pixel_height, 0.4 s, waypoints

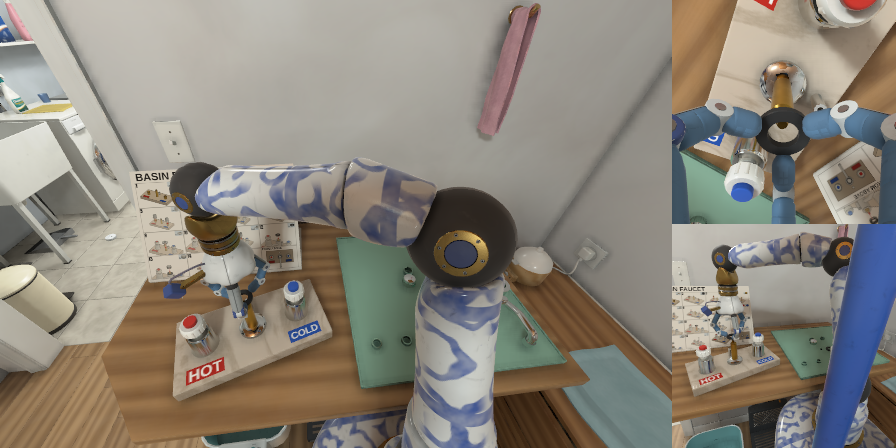R -187 434 305, -1 100 0, -34 -1 94, 33, tips 0 -26 133, 21 11 132, -21 12 132. Base. Camera 571, 0 62 78, 100 0 0

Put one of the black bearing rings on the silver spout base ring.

R245306106500500500485t500505498i494496496m506497497 B500500500
